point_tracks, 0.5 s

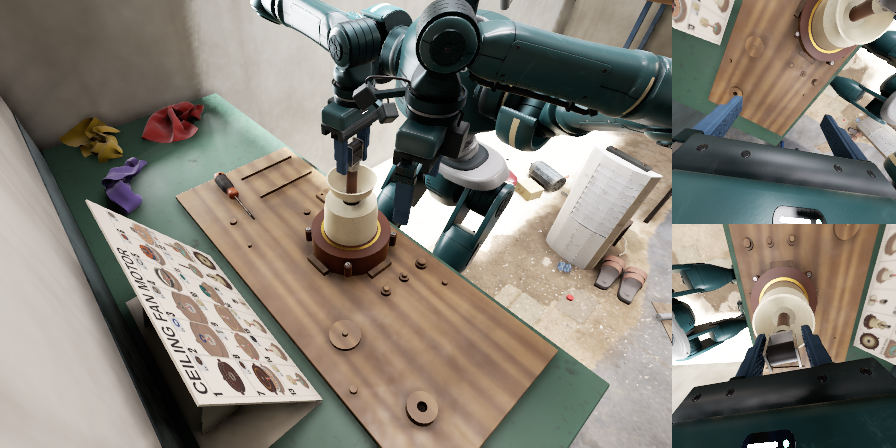R 30 -119 696, 1 71 71, -65 54 -53, 48. L 117 -49 535, 1 70 71, 50 -62 60, 110. Base. Camera 1485, -1 -71 -71
0: (352.2, 98.9, 0.611)
1: (362.2, 151.3, 0.714)
2: (339.3, 167.6, 0.679)
10: (430.9, 112.9, 0.449)
11: (431.9, 165.1, 0.574)
12: (398.9, 216.6, 0.496)
base: (0.000, 0.000, 0.000)

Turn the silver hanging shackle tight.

0: (352.2, 98.8, 0.611)
1: (359.0, 153.2, 0.710)
2: (342.7, 165.5, 0.683)
10: (430.8, 112.9, 0.449)
11: (431.9, 165.1, 0.574)
12: (399.0, 216.6, 0.496)
